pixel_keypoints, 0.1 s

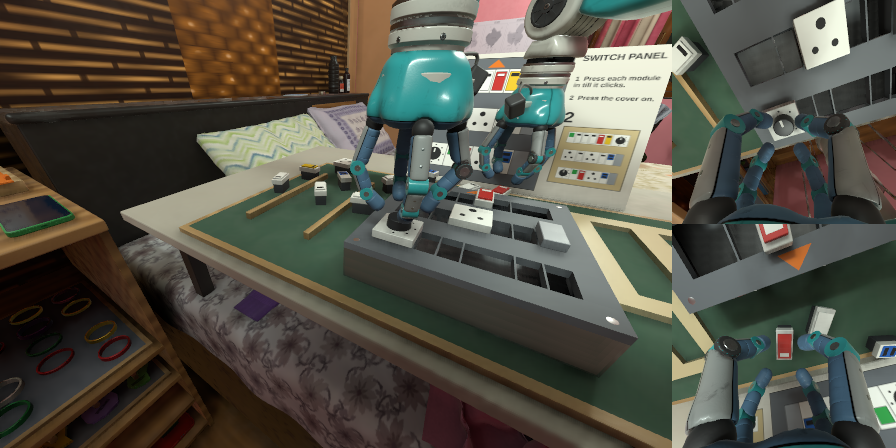R 296 -90 414, 0 86 51, 7 -50 86, 43, tips 0 -28 123, 29 0 123, 0 29 123, -28 0 123. L 70 -24 251, 0 86 51, 99 6 -10, 36, tips 0 25 123, 25 0 122, 0 -25 123, -25 0 122. Camera 202, 0 -87 -50

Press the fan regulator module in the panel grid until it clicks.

R699302499681430494659412505t500499501i500500500m500500500r499500500 L589260502587463530542467477t500496499i495500498m500505498r505500498
